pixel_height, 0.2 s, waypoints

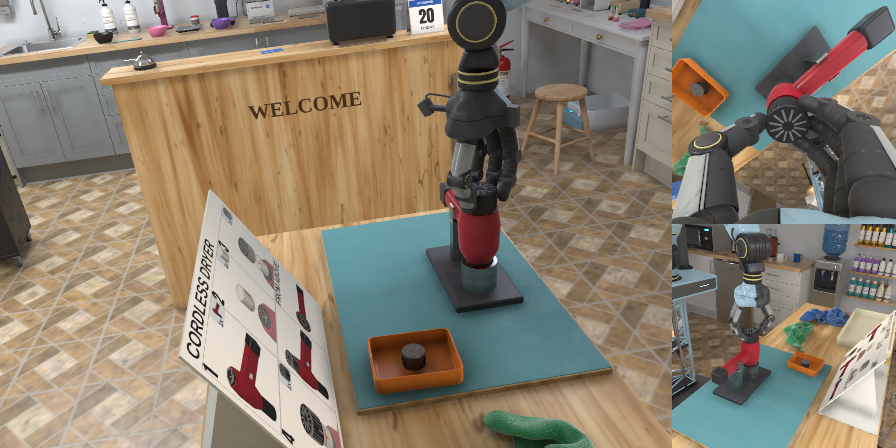R 192 425 886, 1 100 0, 63 -1 78, 51, tips 0 -33 175, 30 27 177, 0 41 178, -30 25 176. Camera 634, -5 46 89, 99 10 0

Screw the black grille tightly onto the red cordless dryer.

R478191209500499500485t500521493i500493498m500479496r500496499
